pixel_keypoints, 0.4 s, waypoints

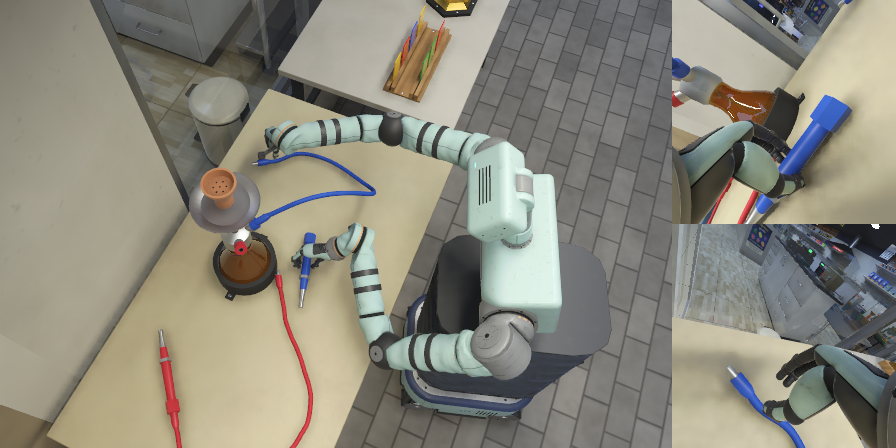R -189 -221 1723, -10 49 87, -35 -83 43, 30, tips 13 18 104, 18 61 105, 3 61 105. L -82 113 1609, -28 58 76, 96 21 18, 26, tips 13 -20 105, 18 -59 106, 3 -60 105. Base. Camera 2260, 0 -46 -89

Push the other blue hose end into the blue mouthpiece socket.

R436350500438396501434381498t500500500i500500500 L481523500481562501459555499t500511500i499492500m500493501 B500499500
